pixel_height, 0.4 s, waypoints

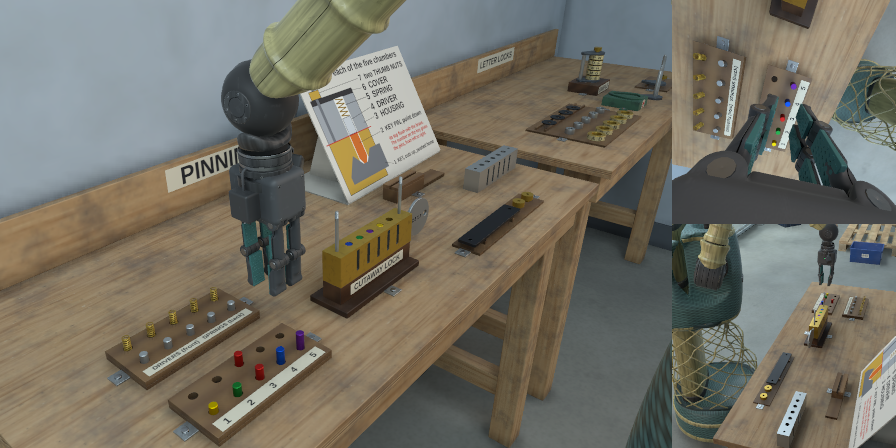R -84 409 653, 1 100 1, 77 0 -64, 27. Camera 564, 0 46 89, 100 1 0

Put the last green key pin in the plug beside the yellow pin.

R226360075499500501500
